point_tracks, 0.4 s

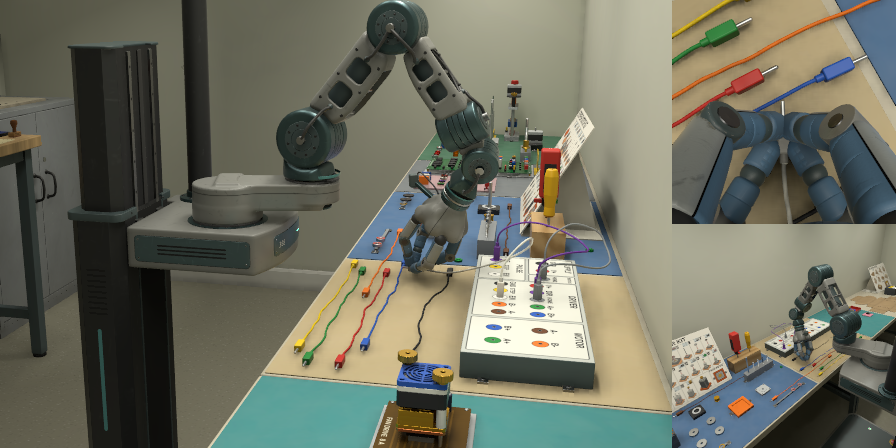R 161 74 1719, -41 74 54, 91 33 24, 7, tips 0 -9 157, 8 0 157, 0 17 155, -18 0 155. Base. Camera 525, 1 -97 -24
0: (443.1, 215.7, 1.655)
1: (408.7, 257.9, 1.716)
2: (420.8, 262.2, 1.723)
3: (0.000, -0.009, 0.157)
4: (0.008, 0.000, 0.157)
5: (0.000, 0.017, 0.155)
6: (-0.018, 0.000, 0.155)
base: (0.000, 0.000, 0.000)

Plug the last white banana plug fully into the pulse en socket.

0: (452.1, 196.4, 1.634)
1: (418.6, 240.3, 1.696)
2: (427.5, 243.5, 1.701)
3: (0.000, 0.008, 0.145)
4: (-0.021, 0.000, 0.136)
5: (0.000, -0.007, 0.140)
6: (0.006, 0.000, 0.140)
